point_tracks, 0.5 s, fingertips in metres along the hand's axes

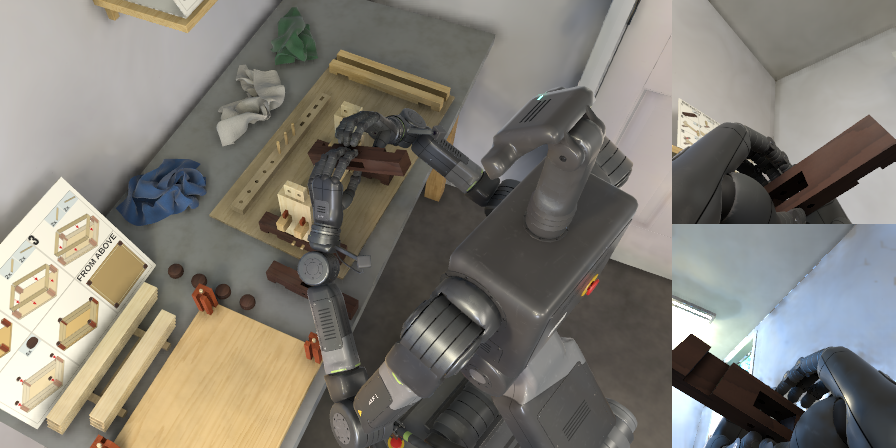R 45 -147 1220, -49 73 -47, -35 -66 -67, 46, tips 15 17 125, 20 77 125, 4 77 125, -12 78 121, -28 80 109. L 36 -122 1200, 48 -74 47, 34 65 68, 31, tips 15 -24 124, 22 -69 126, 4 -70 125, -12 -69 121, -27 -65 109. Base. Camera 1223, -3 -55 -83
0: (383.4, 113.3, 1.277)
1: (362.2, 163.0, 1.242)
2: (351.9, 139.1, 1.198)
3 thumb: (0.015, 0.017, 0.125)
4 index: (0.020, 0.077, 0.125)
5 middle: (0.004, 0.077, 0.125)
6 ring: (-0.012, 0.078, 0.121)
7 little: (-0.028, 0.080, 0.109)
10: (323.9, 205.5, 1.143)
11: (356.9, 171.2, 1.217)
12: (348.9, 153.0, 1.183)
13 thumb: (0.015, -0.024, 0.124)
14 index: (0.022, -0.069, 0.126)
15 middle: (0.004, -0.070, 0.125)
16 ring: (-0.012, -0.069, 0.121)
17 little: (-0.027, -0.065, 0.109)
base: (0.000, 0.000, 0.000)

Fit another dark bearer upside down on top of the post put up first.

0: (383.1, 113.5, 1.276)
1: (361.1, 161.4, 1.238)
2: (352.4, 141.3, 1.201)
3 thumb: (0.015, 0.022, 0.125)
4 index: (0.022, 0.072, 0.125)
5 middle: (0.004, 0.072, 0.125)
6 ring: (-0.012, 0.073, 0.121)
7 little: (-0.028, 0.076, 0.109)
10: (323.9, 205.5, 1.143)
11: (355.7, 168.5, 1.212)
12: (350.1, 155.6, 1.187)
13 thumb: (0.016, -0.048, 0.117)
14 index: (0.021, -0.055, 0.122)
15 middle: (0.004, -0.064, 0.123)
16 ring: (-0.012, -0.065, 0.120)
